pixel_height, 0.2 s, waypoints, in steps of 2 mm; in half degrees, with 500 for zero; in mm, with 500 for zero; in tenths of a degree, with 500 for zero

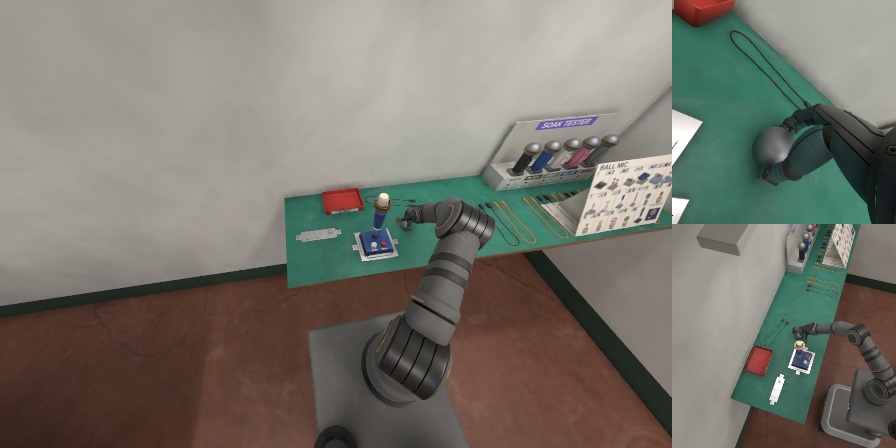R 311 760 617, 0 100 0, 18 0 98, 55, tips 13 4 105, 20 71 105, 5 72 105. Base. Camera 1558, 0 78 63, 100 0 0

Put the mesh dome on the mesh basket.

R407222403500500500483t500509500i500498500m500496499 B500500500
